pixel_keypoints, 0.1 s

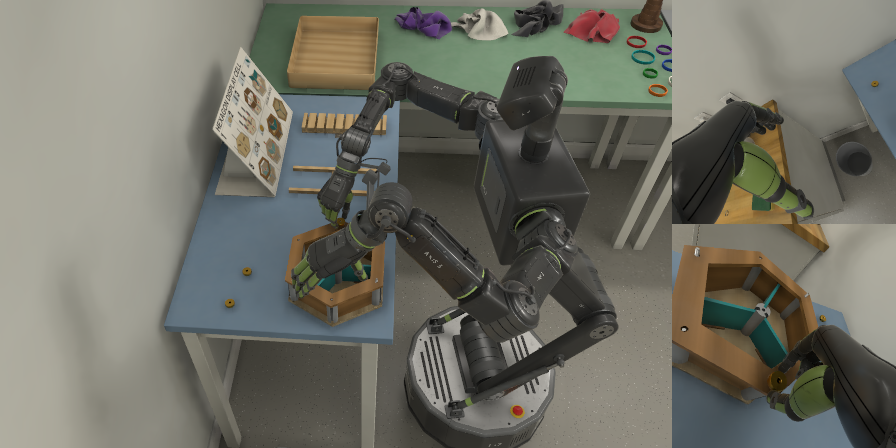R 10 -11 1675, 3 67 74, -58 62 -53, 15, tips 15 25 125, 16 65 125, 7 45 69, -10 42 62, -22 41 55. L -9 102 1144, 4 67 74, 99 -10 3, 96, tips 15 12 123, 21 -106 124, 4 -106 125, -13 -107 122, -28 -104 102. Base. Camera 2207, -3 -67 -75

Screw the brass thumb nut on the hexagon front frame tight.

R501446500507486501498500499t493499500i506501500m500500499r500500500l500500499 L491518500
